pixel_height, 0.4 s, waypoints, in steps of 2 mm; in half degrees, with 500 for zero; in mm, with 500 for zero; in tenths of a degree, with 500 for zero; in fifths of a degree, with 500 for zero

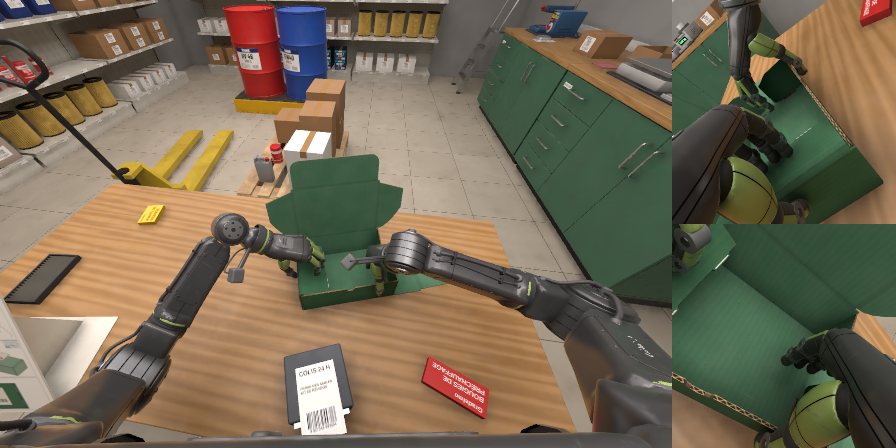R 103 559 309, 3 98 -17, -14 18 98, 75, tips 15 9 126, 21 96 126, 4 102 125, -13 104 121, -28 103 103. L -79 540 317, 20 98 1, -98 20 -10, 44, tips 15 -17 125, 21 -74 126, 4 -77 125, -13 -71 121, -27 -73 110. Base. Head -1 48. Camera 1414, 0 74 67, 100 0 0

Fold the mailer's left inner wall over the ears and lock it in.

R374277428501500500521t500467491i500518493m500514495r500513495l501508495 L305271436501500500497t500498500i500501500m500500500r500501500l500499500 B500500500
